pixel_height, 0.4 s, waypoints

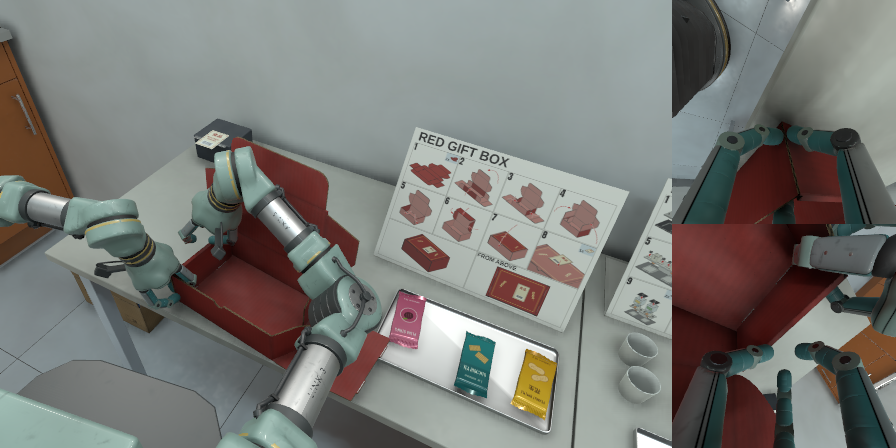R -232 642 661, -42 86 29, -84 -49 23, 29, tips 0 -22 145, 20 11 146, -20 12 146. L -274 721 568, 21 96 20, -57 -5 82, 5, tips 0 13 141, 7 -6 141, -9 -5 142. Base. Camera 746, 4 67 74, 100 -6 0

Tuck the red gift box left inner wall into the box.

R206244072498500500520t500470506i500500500m501500500 L177292025500499500506t498489494i482500491m530517467 B500500500
